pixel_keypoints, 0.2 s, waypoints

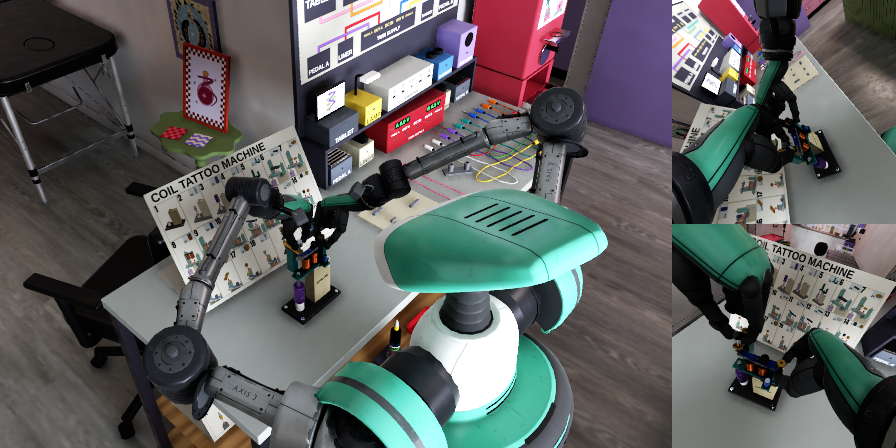R -28 37 1332, -30 89 35, -77 -44 47, 3, tips 15 34 124, 16 60 125, 6 45 63, -10 42 56, -22 42 51. L -77 35 1257, 3 75 66, -58 55 -60, 3, tips 15 -34 124, 16 -60 125, 7 -45 62, -10 -42 56, -22 -42 51. Base. Camera 1950, 0 -76 -65

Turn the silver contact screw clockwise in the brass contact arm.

R503450500490526501484521498t502518493i503480492m500500500r500500500l500500500 L458457500460527501465520498t501492497i501508497m500500500r500501501l500500500 B500500500
